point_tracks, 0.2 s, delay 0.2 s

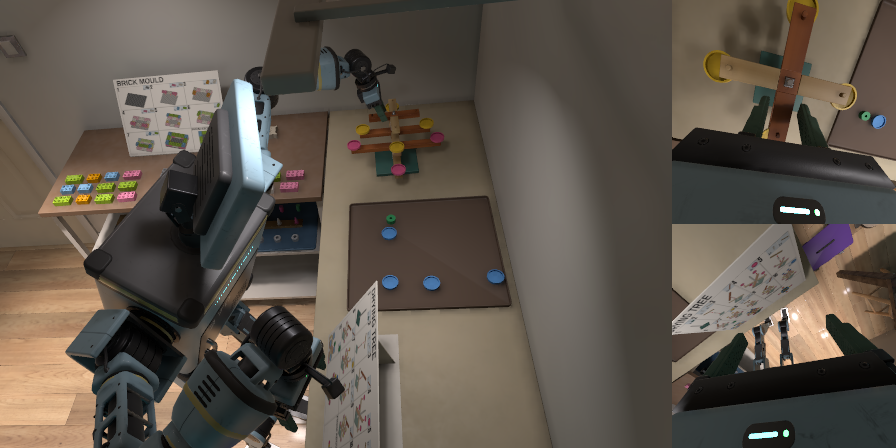R -54 302 909, 13 65 75, -39 73 -56, 110. L 156 -368 1698, 44 58 68, 1 76 -65, 40. Base. Camera 1274, -12 -65 -75
0: (292.0, 362.8, 0.819)
1: (319.8, 360.8, 0.945)
2: (288.5, 427.6, 0.872)
10: (367.8, 84.6, 1.616)
11: (382.7, 118.0, 1.679)
12: (381.4, 106.9, 1.718)
base: (0.000, 0.000, 0.000)

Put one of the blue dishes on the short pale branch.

0: (291.8, 363.1, 0.819)
1: (319.6, 361.0, 0.945)
2: (288.3, 427.9, 0.872)
10: (361.4, 83.6, 1.571)
11: (376.5, 118.6, 1.630)
12: (377.2, 107.1, 1.669)
